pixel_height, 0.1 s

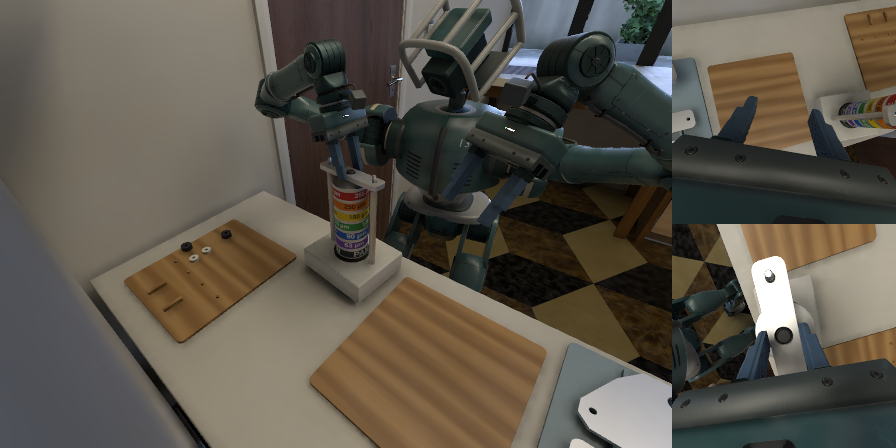R 16 296 595, 19 96 -21, -72 0 -69, 36. L 178 252 384, -53 81 -23, -40 0 92, 63. Base. Camera 573, -3 59 81, 100 4 0

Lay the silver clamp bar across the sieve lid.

R349171271500500500510 L467203321
